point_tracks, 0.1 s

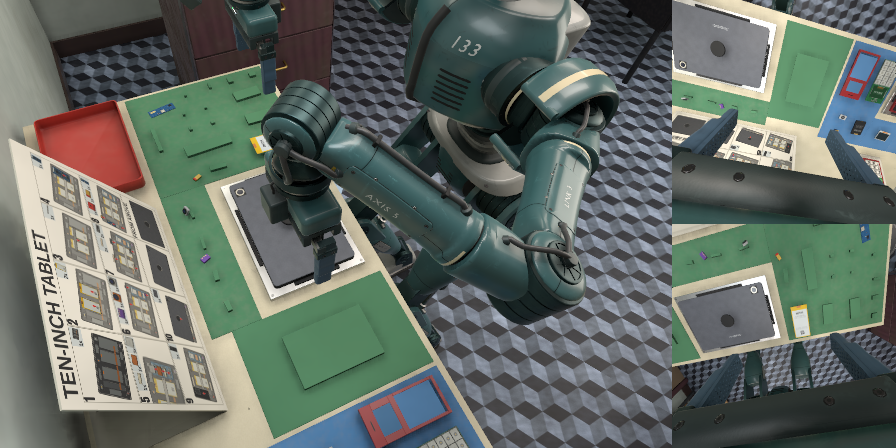R -136 -270 873, -5 55 83, -45 -76 48, 110. L -43 17 669, -5 55 83, 45 76 -48, 110. Base. Camera 1693, 5 -55 -83
0: (247.9, -2.3, 0.773)
1: (269.1, 87.2, 0.842)
2: (240.5, 40.1, 0.904)
10: (301.0, 178.4, 0.569)
11: (323.3, 276.9, 0.638)
12: (281.4, 199.2, 0.700)
base: (0.000, 0.000, 0.000)

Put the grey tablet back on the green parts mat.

0: (248.2, -3.0, 0.774)
1: (269.3, 86.6, 0.842)
2: (240.7, 39.6, 0.904)
10: (301.4, 177.1, 0.569)
11: (323.6, 275.8, 0.638)
12: (281.7, 198.3, 0.700)
base: (0.028, 0.016, -0.013)
